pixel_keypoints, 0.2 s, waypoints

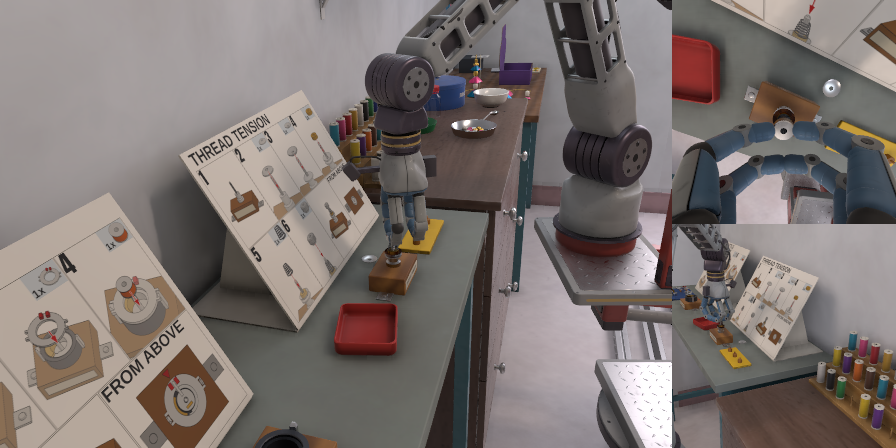R 110 23 916, 7 91 41, -8 -41 91, 16, tips 18 -16 130, 18 16 130, -18 6 127, -18 -6 127. Base. Camera 484, -7 -91 -41

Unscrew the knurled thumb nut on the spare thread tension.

R564414502567523510564515495t500514492i500477485m500486491r500515491 B500500500
